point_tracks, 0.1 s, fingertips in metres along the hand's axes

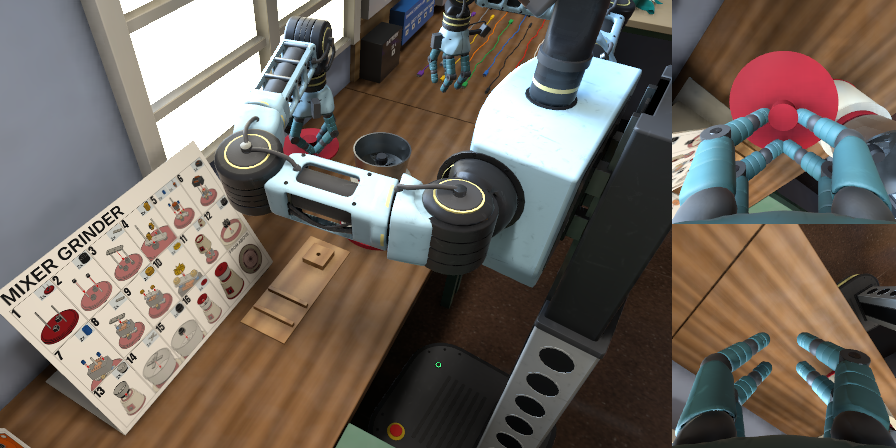R 266 -346 1217, 1 71 71, 34 66 -67, 27, tips 19 -22 131, 19 21 131, -19 22 131, -19 -22 131. L -48 -161 1016, 0 70 71, 96 -19 20, 23, tips 19 19 130, 19 -20 131, -19 -6 127, -19 5 126. Base. Camera 815, 0 -71 -70
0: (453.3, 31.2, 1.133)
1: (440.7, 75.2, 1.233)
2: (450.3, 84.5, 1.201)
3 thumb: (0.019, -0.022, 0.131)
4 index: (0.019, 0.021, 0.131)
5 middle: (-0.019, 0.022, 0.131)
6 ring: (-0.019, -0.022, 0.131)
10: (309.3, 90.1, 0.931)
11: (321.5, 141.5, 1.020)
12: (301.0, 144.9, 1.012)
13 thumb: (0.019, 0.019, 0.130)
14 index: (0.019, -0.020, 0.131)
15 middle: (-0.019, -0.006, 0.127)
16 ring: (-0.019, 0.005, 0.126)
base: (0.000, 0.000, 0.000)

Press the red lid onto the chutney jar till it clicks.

0: (453.4, 31.2, 1.132)
1: (440.7, 75.2, 1.233)
2: (450.2, 84.4, 1.201)
4 index: (0.019, 0.022, 0.130)
10: (336.5, 73.1, 0.896)
11: (343.4, 128.8, 0.983)
12: (329.7, 131.0, 0.978)
13 thumb: (0.019, 0.002, 0.124)
14 index: (0.019, 0.006, 0.120)
15 middle: (-0.019, 0.004, 0.122)
16 ring: (-0.019, -0.004, 0.121)
